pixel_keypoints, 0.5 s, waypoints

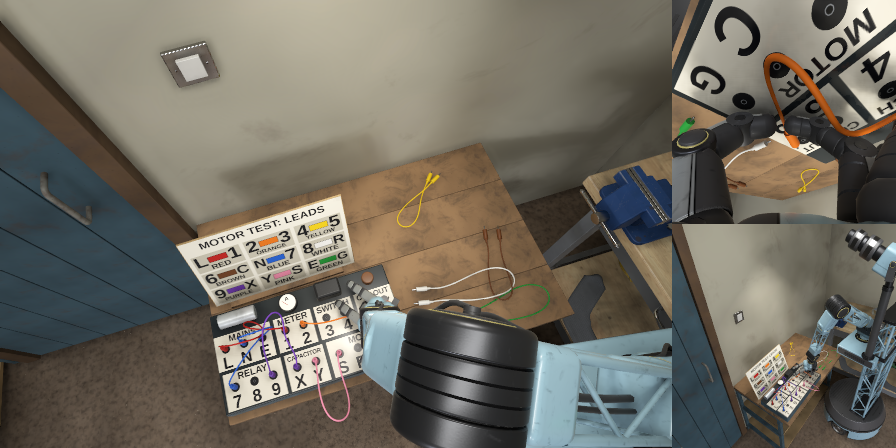R 131 252 1102, 16 16 97, -84 -49 21, 7, tips 0 -20 157, 30 124 157, 0 10 160, -30 125 157. Camera 1172, -6 -42 -91

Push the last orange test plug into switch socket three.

R545645504551642505544637503t500505501i500500500m500492500r500499500
